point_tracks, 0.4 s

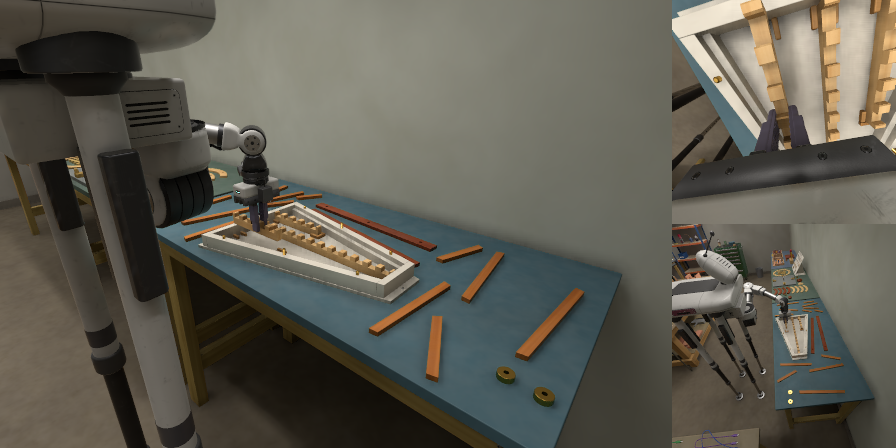R -201 4 1012, 1 92 39, 66 -29 69, 15. Base. Camera 468, -1 -92 -39
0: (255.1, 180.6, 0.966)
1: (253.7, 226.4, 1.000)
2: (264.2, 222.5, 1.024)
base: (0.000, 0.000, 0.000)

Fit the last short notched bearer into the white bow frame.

0: (256.4, 185.6, 0.970)
1: (256.8, 230.1, 1.010)
2: (262.8, 227.8, 1.024)
